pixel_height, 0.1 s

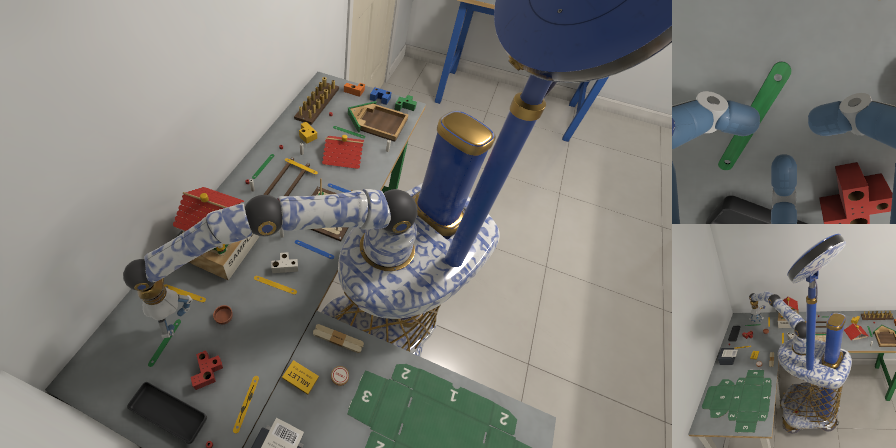R -431 1123 492, 2 100 -1, 94 -2 -35, 36, tips 0 -26 133, 22 13 133, -22 13 133. Base. Camera 1183, 2 80 60, 100 -3 0

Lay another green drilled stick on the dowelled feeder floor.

R170320055500500501501t500500500i500500500m500500500 B500500500
